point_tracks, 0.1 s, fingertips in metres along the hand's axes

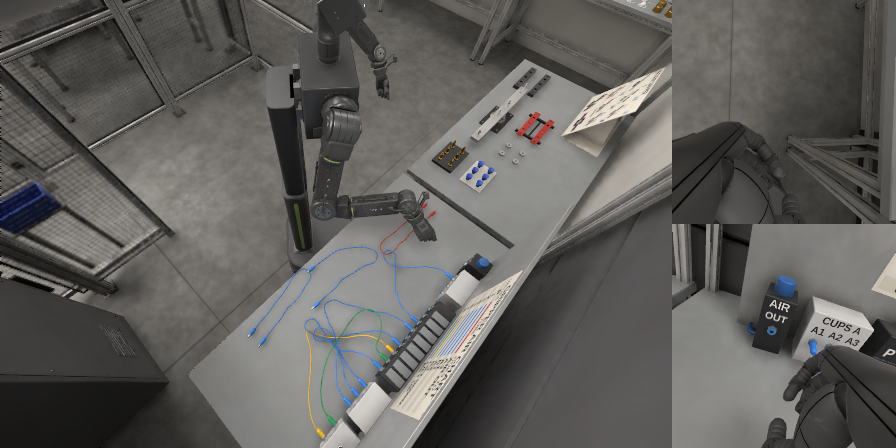R 358 37 1185, 29 27 92, 51 77 -38, 10, tips 14 24 90, 14 56 91, 5 36 63, -8 34 56, -18 33 50. L 256 -618 1485, 17 98 -10, -24 -6 -97, 9, tips 14 -24 90, 15 -55 91, 6 -36 62, -8 -34 55, -18 -33 50. Base. Camera 1160, 2 -46 -89
0: (426.2, 224.4, 1.074)
1: (424.1, 229.5, 1.190)
2: (428.9, 235.4, 1.179)
3 thumb: (0.014, 0.024, 0.090)
4 index: (0.014, 0.056, 0.091)
5 middle: (0.005, 0.036, 0.063)
6 ring: (-0.008, 0.034, 0.056)
7 little: (-0.018, 0.033, 0.050)
10: (382.5, 74.5, 1.498)
11: (386.8, 95.8, 1.471)
12: (387.2, 98.6, 1.500)
13 thumb: (0.014, -0.024, 0.090)
14 index: (0.015, -0.055, 0.091)
15 middle: (0.006, -0.036, 0.062)
16 ring: (-0.008, -0.034, 0.055)
17 little: (-0.018, -0.033, 0.050)
base: (0.000, 0.000, 0.000)

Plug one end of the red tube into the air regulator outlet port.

0: (426.0, 223.2, 1.075)
1: (424.0, 228.5, 1.191)
2: (428.8, 234.5, 1.179)
3 thumb: (0.014, 0.023, 0.090)
10: (382.4, 74.3, 1.501)
11: (386.7, 95.5, 1.474)
12: (387.1, 98.3, 1.503)
16 ring: (-0.009, -0.034, 0.056)
base: (0.000, 0.018, 0.093)
